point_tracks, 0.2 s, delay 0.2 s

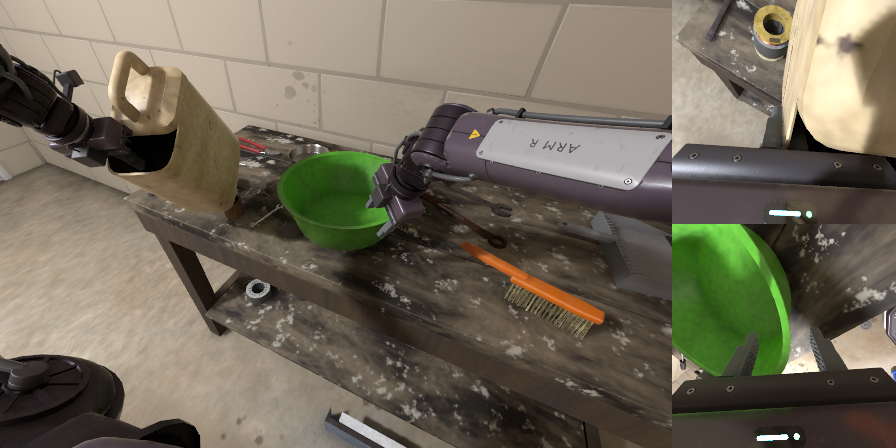R 90 -14 623, -26 45 85, 30 88 -37, 59. L -414 -125 598, 13 25 96, 99 -9 -11, 3. Head 26 41. Camera 1411, 0 -75 -67
0: (402.2, 185.3, 0.520)
1: (370.2, 200.9, 0.637)
2: (383.3, 233.1, 0.608)
10: (77.9, 130.5, 0.483)
11: (140.0, 162.1, 0.597)
12: (129.6, 163.4, 0.599)
head: (0.452, 0.723)

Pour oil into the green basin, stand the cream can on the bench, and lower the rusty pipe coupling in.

0: (402.9, 185.2, 0.519)
1: (370.7, 200.9, 0.636)
2: (383.9, 233.1, 0.607)
10: (75.1, 129.9, 0.480)
11: (138.4, 160.8, 0.594)
12: (129.7, 162.1, 0.597)
head: (0.452, 0.724)
